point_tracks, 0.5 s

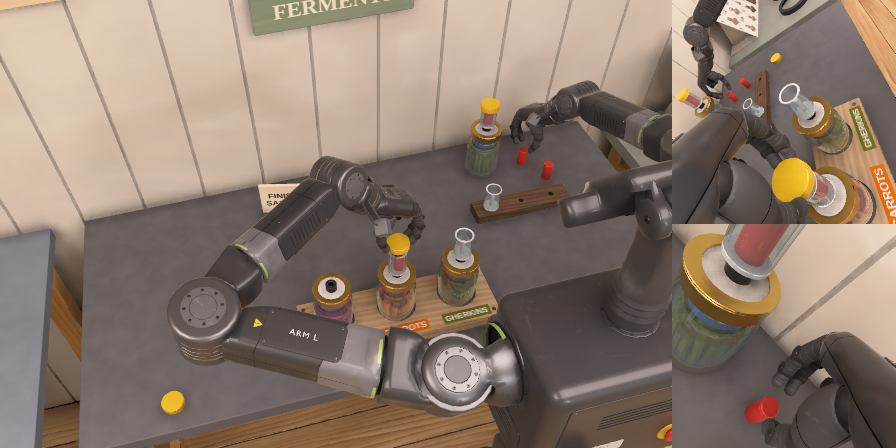R 465 -198 1576, 5 66 75, -47 -64 60, 31, tips 15 24 124, 24 70 126, 6 69 125, -10 40 66, -21 39 60. L 113 30 1170, 6 66 74, -87 39 -29, 35, tips 16 -21 124, 24 -71 126, 6 -71 125, -10 -43 56, -22 -42 51. Base. Camera 1134, -5 -66 -75
0: (533.1, 103.1, 1.486)
1: (531.0, 148.2, 1.561)
2: (517.6, 136.5, 1.591)
3: (0.015, 0.024, 0.124)
4: (0.024, 0.070, 0.126)
5: (0.006, 0.069, 0.125)
6: (-0.010, 0.040, 0.066)
7: (-0.021, 0.039, 0.060)
10: (398.2, 193.6, 1.080)
11: (384.1, 245.7, 1.162)
12: (409.7, 233.6, 1.178)
13: (0.016, -0.021, 0.124)
14: (0.024, -0.071, 0.126)
15: (0.006, -0.071, 0.125)
16: (-0.010, -0.043, 0.056)
17: (-0.022, -0.042, 0.051)
base: (0.000, 0.000, 0.000)

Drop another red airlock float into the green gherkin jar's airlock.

0: (532.3, 106.8, 1.495)
1: (530.4, 151.4, 1.569)
2: (517.1, 139.7, 1.600)
4: (0.024, 0.070, 0.125)
10: (398.0, 193.8, 1.081)
11: (387.3, 244.3, 1.164)
12: (406.2, 235.3, 1.176)
13: (0.018, -0.043, 0.118)
14: (0.023, -0.060, 0.123)
15: (0.006, -0.061, 0.122)
17: (-0.021, -0.041, 0.052)
